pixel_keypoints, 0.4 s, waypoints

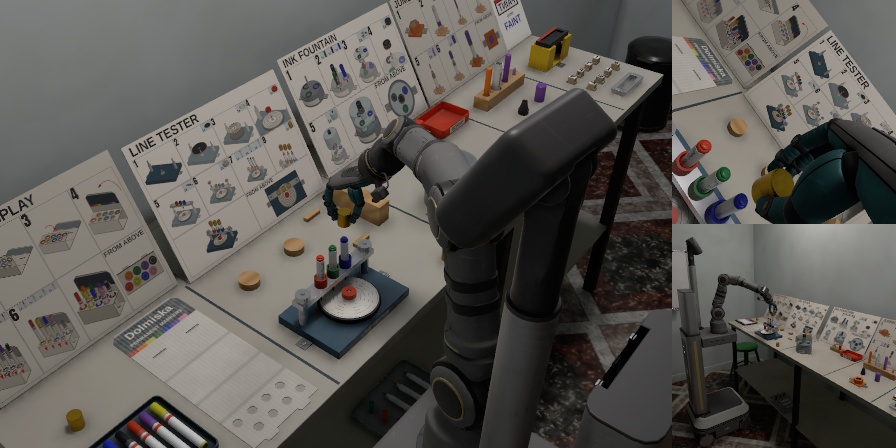R 14 -16 1436, -1 78 63, -89 -29 35, 20, tips 13 22 104, 20 54 106, 5 56 105. Base. Camera 1920, -1 -78 -62

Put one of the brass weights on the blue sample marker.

R508409502513493505500487501t501507499i500496499m500497499 B500500500
